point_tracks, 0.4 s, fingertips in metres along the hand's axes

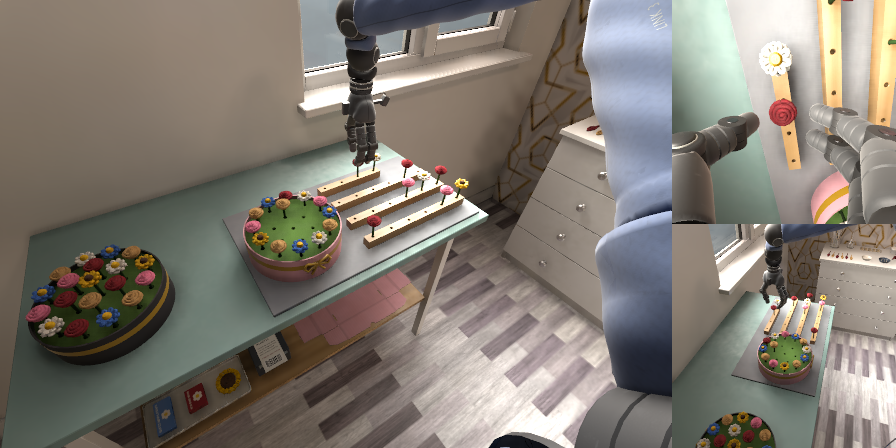R 65 -213 927, 0 73 68, 33 64 -69, 52, tips 0 -38 177, 15 36 178, -15 36 178. Base. Camera 595, 0 -73 -68
0: (358.9, 111.4, 0.845)
1: (352.4, 145.3, 0.952)
2: (361.6, 157.0, 0.902)
3 thumb: (0.000, -0.038, 0.177)
4 index: (0.015, 0.036, 0.178)
5 middle: (-0.015, 0.036, 0.178)
base: (0.000, 0.000, 0.000)

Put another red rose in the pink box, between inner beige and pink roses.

0: (358.6, 115.1, 0.853)
1: (353.2, 149.6, 0.953)
2: (360.0, 158.5, 0.916)
3 thumb: (0.000, -0.025, 0.177)
4 index: (0.015, 0.024, 0.178)
5 middle: (-0.015, 0.024, 0.178)
